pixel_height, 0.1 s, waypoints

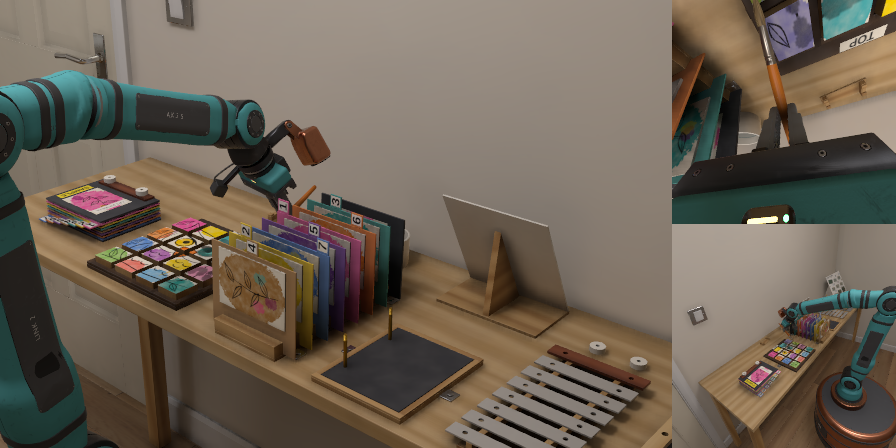R -94 720 1687, 36 88 30, -63 -1 78, 12. Camera 817, 0 40 92, 100 0 0

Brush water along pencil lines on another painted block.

R295207097499500501488
